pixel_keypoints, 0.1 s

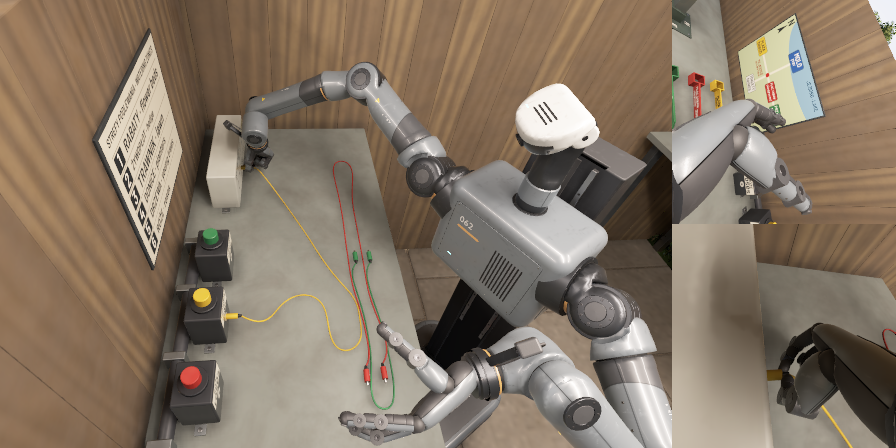R -281 -180 1350, -41 73 55, 41 -39 82, 0, tips 15 38 106, 25 54 110, 6 45 63, -14 43 56. L 43 195 524, -91 -37 16, 41 -86 30, 96, tips 17 13 122, 29 -106 123, 6 -107 125, -18 -107 121. Base. Camera 931, 6 -68 -73

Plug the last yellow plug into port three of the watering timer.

R422374498408421494414417501t504508497i499490493m500500500r500500500 L617786501545661501511791501 B500500500
